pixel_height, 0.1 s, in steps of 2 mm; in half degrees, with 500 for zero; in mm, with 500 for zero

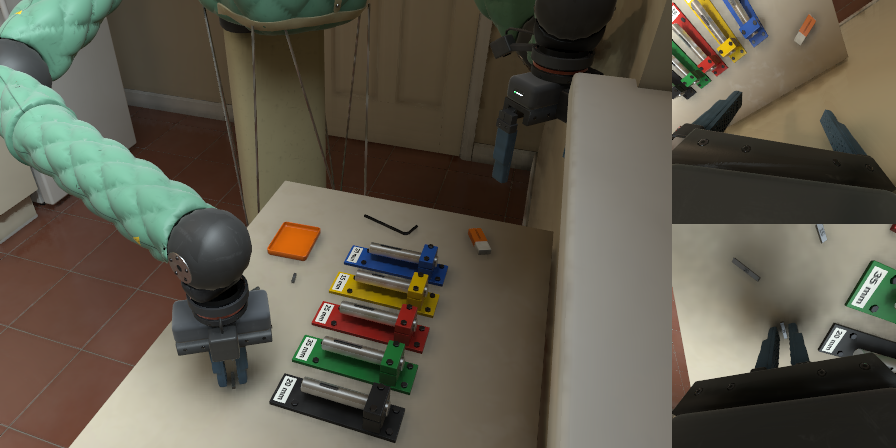R -137 588 476, 0 100 0, 98 0 19, 15. L 266 378 655, 0 100 0, 90 0 43, 110. Camera 1404, 0 59 81, 100 0 0

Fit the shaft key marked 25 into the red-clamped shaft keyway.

R231375406500500500500 L537161513
